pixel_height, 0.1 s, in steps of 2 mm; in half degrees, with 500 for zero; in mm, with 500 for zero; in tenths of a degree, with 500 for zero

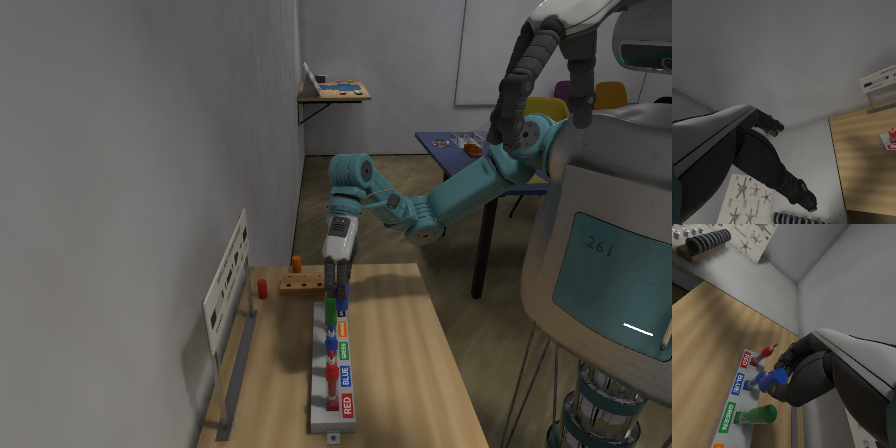R 8 449 666, 0 100 1, -33 1 -94, 17, tips 15 30 124, 24 63 125, 6 62 125. L 189 82 382, 0 100 0, 85 0 53, 96, tips 15 12 123, 21 -106 124, 4 -106 125. Base. Camera 1465, 0 43 90, 100 1 0

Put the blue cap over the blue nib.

R331294511499500501485t501511497i499494498m500495498 L545123691500500500500 B500500500
